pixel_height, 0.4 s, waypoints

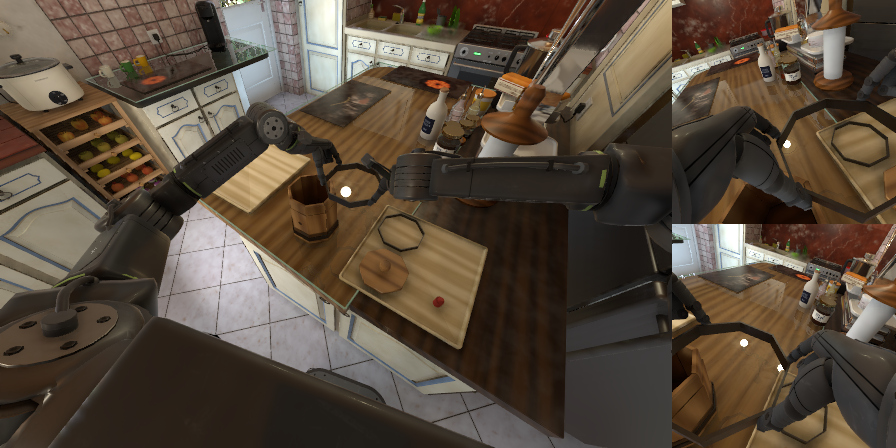R 104 389 402, -37 90 24, 54 0 84, 46, tips 10 -1 105, 11 78 106, 5 38 53, -9 36 47, -18 35 42. L -10 389 474, 38 89 -24, -54 0 -84, 49, tips 10 2 105, 10 -80 106, 6 -38 52, -9 -36 47, -18 -35 42. Base. Head 18 52. Camera 611, 0 79 61, 100 0 0

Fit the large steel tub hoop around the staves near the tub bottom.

R342188207501500501486t507513502i501487501m500500500r500500500l501499501 L302170207500500500485t505486502i503512502m500500500r501501500l500500500 B500499500 E500500
